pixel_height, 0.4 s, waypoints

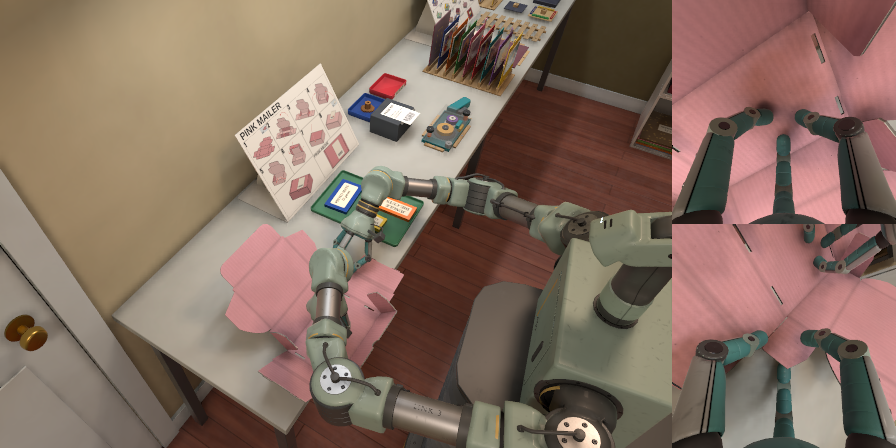R 14 1071 800, -41 68 -61, -91 -37 20, 44, tips 0 -30 147, 26 15 147, -26 15 147. L -30 1086 601, -8 99 -12, -54 -15 -83, 30, tips 0 23 146, 20 -11 146, -19 -12 146. Base. Camera 1105, 0 75 66, 100 0 0

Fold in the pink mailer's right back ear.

R348268056501501501501t500500500i500500500m500500500 L324336003498500500519t500501500i503484504m488489505 B500500500
